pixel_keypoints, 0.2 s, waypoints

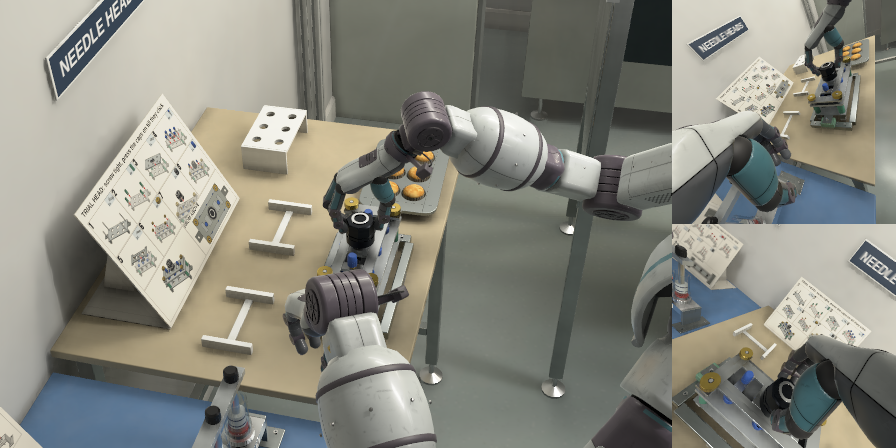R 48 -5 1850, 1 76 65, -100 -3 6, 46, tips 21 25 153, 34 91 154, 9 90 154. L -30 208 1542, 2 77 64, 52 53 -67, 38, tips 21 -29 153, 34 -87 154, 9 -87 154. Base. Camera 1349, -3 -77 -64

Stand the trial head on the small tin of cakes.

R524420499536495500511493499t502527494i498486497m500488497 L478611500489707501472676499t500500500i499500500m500500500 B500500500
